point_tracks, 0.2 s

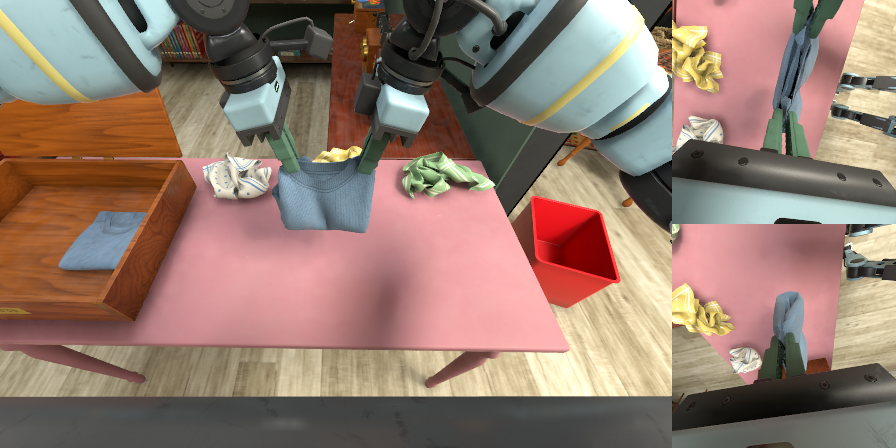R 45 -91 404, -26 60 76, -1 78 -62, 6. L -66 -93 406, 25 59 77, -1 79 -61, 7. Base. Head 0 52. Camera 537, 0 -62 -79
0: (401.6, 80.4, 0.313)
1: (364.9, 155.6, 0.413)
2: (366.0, 167.1, 0.396)
10: (251.3, 79.3, 0.314)
11: (289.5, 165.9, 0.398)
12: (291.5, 154.2, 0.414)
base: (0.000, 0.000, 0.000)
head: (-0.001, 0.908)

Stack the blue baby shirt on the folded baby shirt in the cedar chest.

0: (400.7, 80.2, 0.313)
1: (364.4, 155.3, 0.413)
2: (365.5, 167.2, 0.396)
10: (250.3, 79.2, 0.314)
11: (288.7, 165.9, 0.398)
12: (290.8, 154.0, 0.414)
base: (0.001, 0.021, 0.001)
